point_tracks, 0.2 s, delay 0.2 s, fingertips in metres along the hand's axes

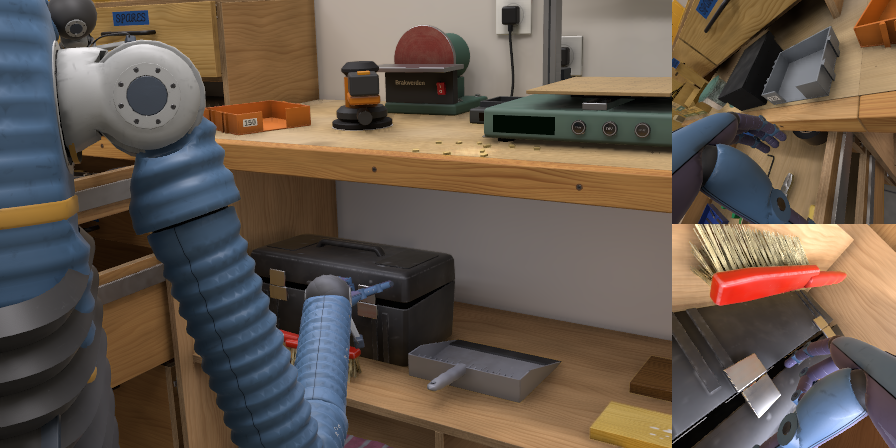R 56 136 1739, 65 -15 74, -72 18 67, 85, tips 15 -27 139, 16 112 142, 6 34 80, -9 31 71. L -467 -193 1637, 5 97 25, 22 24 -95, 116, tips 15 27 139, 23 -111 142, 6 -111 142, -10 -112 137. Camera 748, -5 -97 -26
0: (323.9, 300.9, 1.650)
1: (381.1, 284.9, 1.704)
2: (343.8, 291.4, 1.775)
3 thumb: (0.015, -0.027, 0.139)
4 index: (0.016, 0.112, 0.142)
5 middle: (0.006, 0.034, 0.080)
6 ring: (-0.009, 0.031, 0.071)
10: (89.5, 62.4, 1.607)
11: (95.1, 129.0, 1.573)
12: (98.8, 120.3, 1.702)
13 thumb: (0.015, 0.027, 0.139)
14 index: (0.023, -0.111, 0.142)
15 middle: (0.006, -0.111, 0.142)
16 ring: (-0.010, -0.112, 0.137)

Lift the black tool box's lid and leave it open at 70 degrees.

0: (327.1, 294.7, 1.648)
1: (384.3, 285.1, 1.706)
2: (345.6, 280.7, 1.772)
4 index: (0.013, 0.106, 0.143)
10: (89.4, 62.3, 1.607)
11: (95.1, 129.0, 1.573)
12: (98.8, 120.2, 1.702)
